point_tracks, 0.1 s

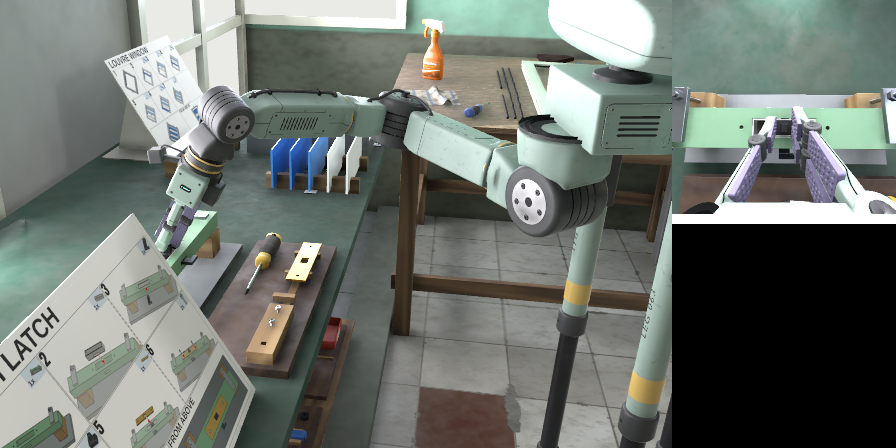R -285 22 1181, -47 78 42, 16 -39 91, 19. Base. Camera 1419, 1 -91 -41
0: (193.8, 178.8, 1.130)
1: (161.6, 240.6, 1.163)
2: (170.5, 231.2, 1.198)
base: (0.000, 0.000, 0.000)

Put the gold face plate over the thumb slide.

0: (194.7, 175.7, 1.128)
1: (162.5, 237.6, 1.161)
2: (171.4, 228.3, 1.196)
